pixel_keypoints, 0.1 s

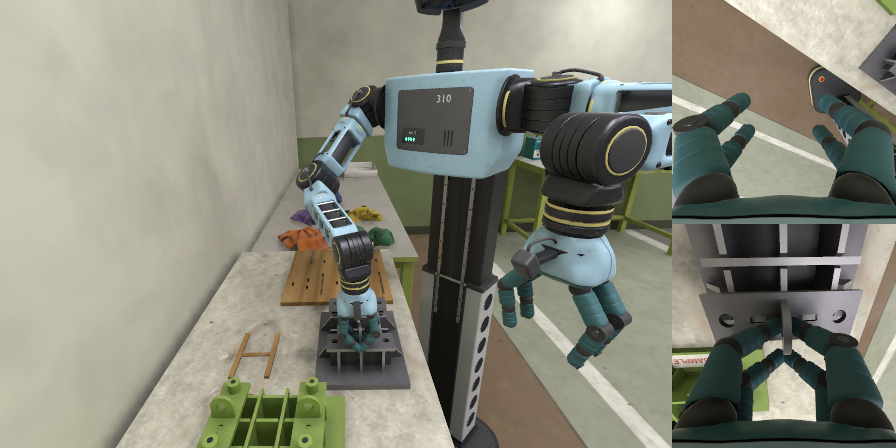R 53 257 734, 10 93 34, 100 -8 -5, 0, tips 18 -7 130, 19 8 131, -19 5 130, -19 -5 130. L 262 130 408, 3 94 34, -48 -29 83, 63, tips 19 39 131, 19 -40 131, -19 -40 131, -19 40 131. Base. Camera 583, -3 -94 -35

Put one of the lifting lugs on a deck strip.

R519602501516672501528672501t500499500i500499500m500499500r500499500 L732522500681632496747685505t500500500i500500500m500500500r500500500 B500500500
